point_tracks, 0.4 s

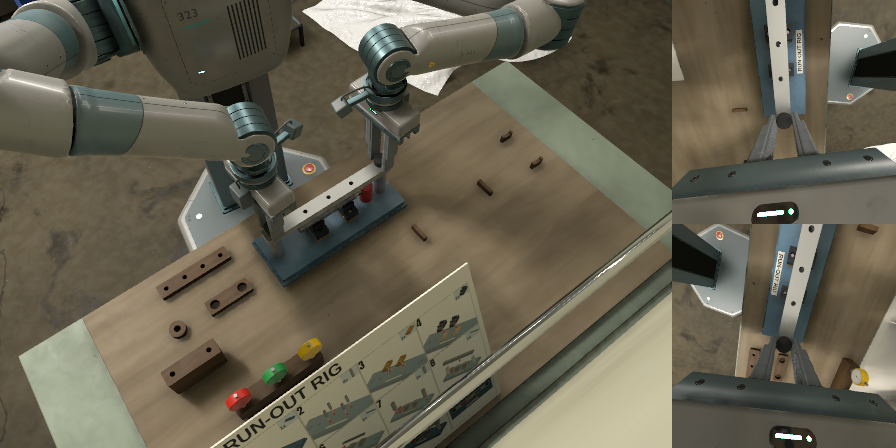R -116 4 971, 3 50 87, 64 66 -40, 27. L 86 -126 1038, 3 50 86, -65 -65 40, 27. Base. Camera 977, -4 -50 -87
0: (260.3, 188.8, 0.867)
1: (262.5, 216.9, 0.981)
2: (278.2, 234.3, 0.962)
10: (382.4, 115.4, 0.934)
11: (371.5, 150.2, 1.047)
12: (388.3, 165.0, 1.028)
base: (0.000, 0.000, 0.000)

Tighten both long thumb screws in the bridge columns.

0: (260.3, 188.5, 0.867)
1: (264.7, 218.3, 0.979)
2: (275.8, 232.2, 0.964)
10: (382.6, 115.5, 0.935)
11: (374.0, 151.6, 1.046)
12: (386.0, 163.5, 1.031)
